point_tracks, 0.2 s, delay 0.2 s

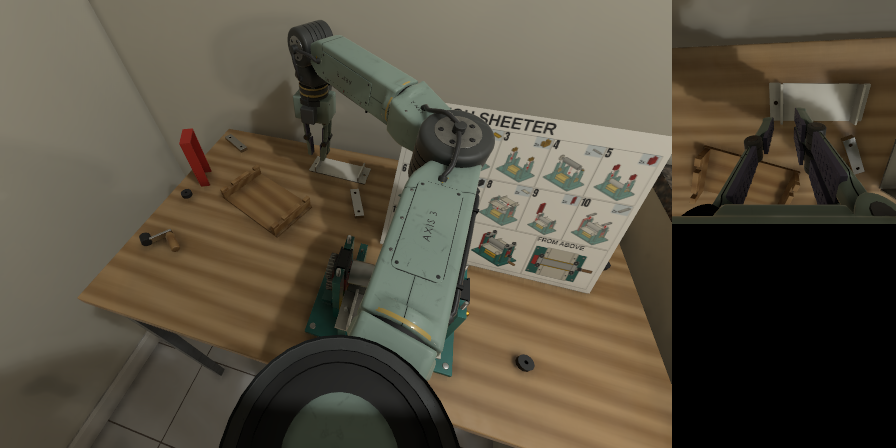R -47 -195 750, 0 62 78, 94 26 -21, 26. Base. Head 2 52. Camera 1340, 0 -62 -79
0: (314.0, 104.2, 0.656)
1: (308.6, 146.0, 0.755)
2: (325.1, 149.6, 0.746)
base: (0.000, 0.000, 0.000)
head: (0.027, 0.907)

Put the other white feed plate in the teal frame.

0: (314.1, 107.5, 0.663)
1: (308.8, 148.4, 0.762)
2: (325.1, 152.0, 0.753)
